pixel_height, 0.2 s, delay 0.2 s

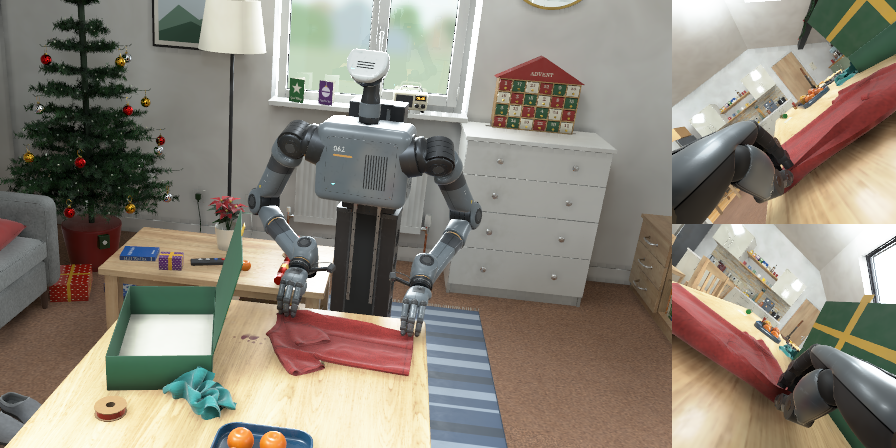R -60 889 1729, -11 86 -49, -19 -51 -84, 0, tips 18 43 121, 25 60 124, 6 60 125, -13 54 121. L 259 887 1660, -11 86 -50, 19 51 84, 0, tips 17 -43 121, 25 -59 125, 6 -57 124, -13 -51 121. Base. Camera 917, 2 34 94, 100 -7 0

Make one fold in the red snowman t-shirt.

R291311028t503520491i499484494m500491496r500500500 L406329031500500500500t503479490i499518493m500507497r500499500
